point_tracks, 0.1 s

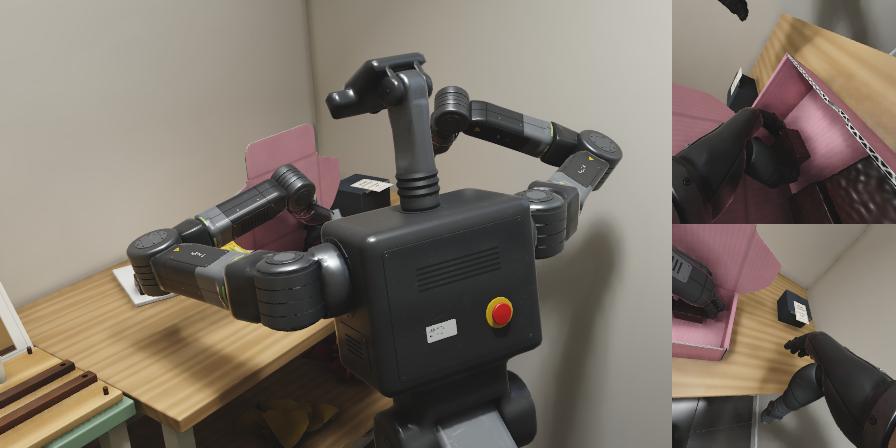R 181 -68 1655, 8 93 36, -42 -30 85, 96, tips 15 -12 123, 21 106 124, 4 106 125, -13 107 122, -28 104 102. L -38 62 1681, -15 83 53, -62 33 -71, 51, tips 15 -13 124, 24 -79 125, 6 -79 126, -10 -42 60, -21 -40 55. Base. Camera 701, -8 -93 -37
0: (417.6, 136.7, 1.611)
1: (434.2, 198.7, 1.605)
2: (406.0, 184.2, 1.704)
3: (0.015, -0.012, 0.123)
4: (0.021, 0.106, 0.124)
5: (0.004, 0.106, 0.125)
6: (-0.013, 0.107, 0.122)
7: (-0.028, 0.104, 0.102)
10: (325.5, 204.9, 1.617)
11: (306.9, 257.7, 1.656)
12: (327.7, 246.0, 1.706)
13: (0.015, -0.013, 0.124)
14: (0.024, -0.079, 0.125)
15: (0.006, -0.079, 0.126)
16: (-0.010, -0.042, 0.060)
17: (-0.021, -0.040, 0.055)
base: (0.000, 0.000, 0.000)

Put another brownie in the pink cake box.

0: (417.6, 136.8, 1.611)
1: (434.2, 198.7, 1.605)
2: (406.0, 184.2, 1.704)
10: (325.5, 207.5, 1.619)
11: (307.1, 260.1, 1.659)
12: (327.4, 248.5, 1.707)
